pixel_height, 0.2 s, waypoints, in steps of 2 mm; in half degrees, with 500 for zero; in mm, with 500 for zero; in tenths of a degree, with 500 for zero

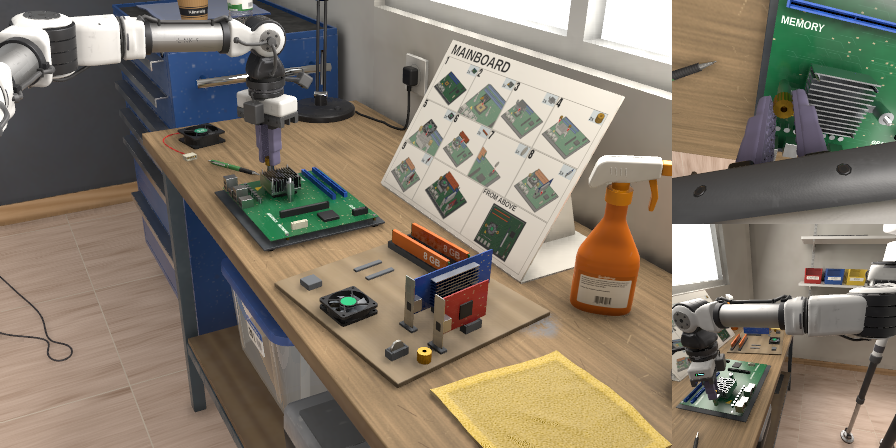R -130 494 1289, 0 100 0, 78 0 -63, 17. Base. Camera 1363, 0 44 90, 100 1 0

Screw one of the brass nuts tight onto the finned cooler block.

R269156435500499500498 B500500500
